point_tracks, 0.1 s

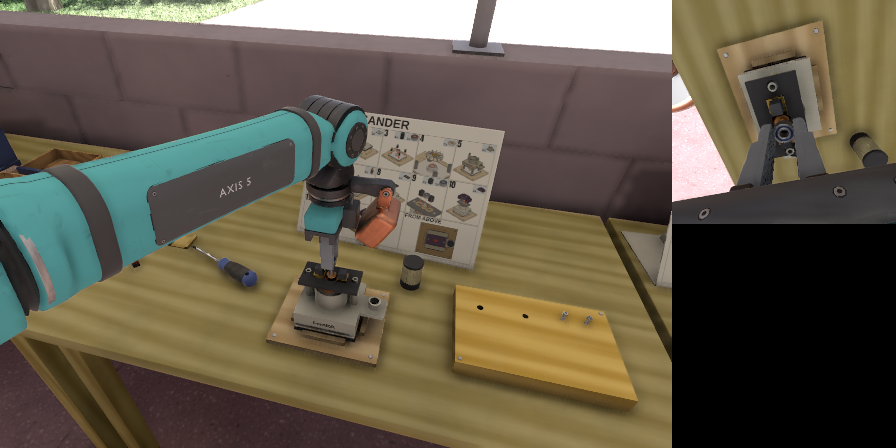R -10 55 656, -1 80 60, 26 -58 77, 20. Camera 1434, 1 -80 -60
0: (328.8, 195.7, 0.584)
1: (325.6, 263.2, 0.641)
2: (331.9, 248.2, 0.672)

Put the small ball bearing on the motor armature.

0: (330.0, 199.0, 0.584)
1: (328.3, 262.5, 0.648)
2: (331.4, 254.5, 0.664)
